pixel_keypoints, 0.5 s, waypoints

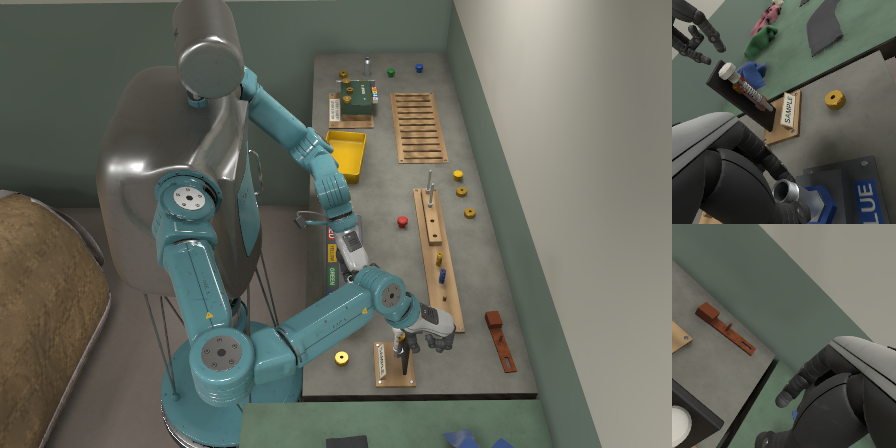R 176 235 1138, 0 71 71, 100 -1 0, 17, tips 15 25 124, 15 69 126, 6 44 74. L 36 135 1369, 1 71 70, -53 -59 61, 9, tips 15 -30 124, 15 -61 125, 7 -45 63. Base. Camera 1139, -1 -71 -71

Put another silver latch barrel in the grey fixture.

R598625500580682500602681500t500500500i500500500m500500500 L515526491510572493519587490t500503500i500497500m500500501 B500500500
